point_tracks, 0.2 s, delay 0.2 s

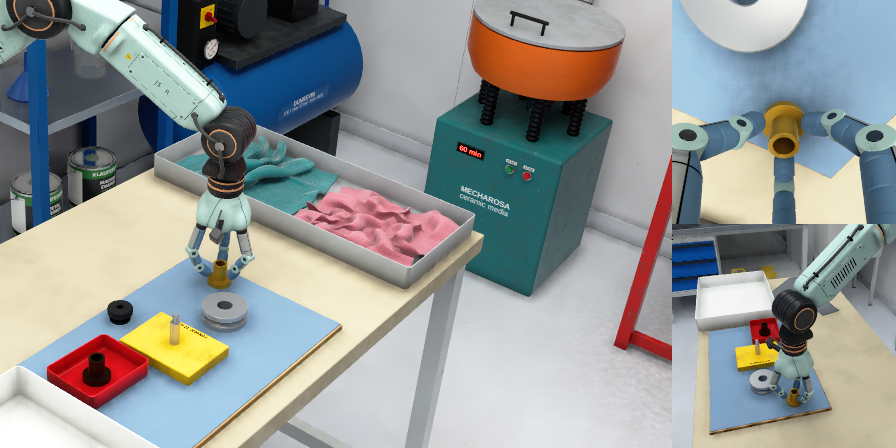R -198 72 1852, -11 85 51, -84 -36 42, 33, tips 0 -25 146, 21 12 146, -21 12 146. Camera 1078, 11 -85 -51
0: (223.3, 204.6, 1.791)
1: (231.6, 270.9, 1.841)
2: (207.0, 259.3, 1.864)
3: (0.000, -0.025, 0.146)
4: (0.021, 0.012, 0.146)
5: (-0.021, 0.012, 0.146)

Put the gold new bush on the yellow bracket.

0: (223.1, 204.8, 1.792)
1: (227.9, 269.5, 1.845)
2: (210.3, 261.2, 1.861)
3: (0.000, -0.014, 0.147)
4: (0.013, 0.007, 0.147)
5: (-0.012, 0.007, 0.146)
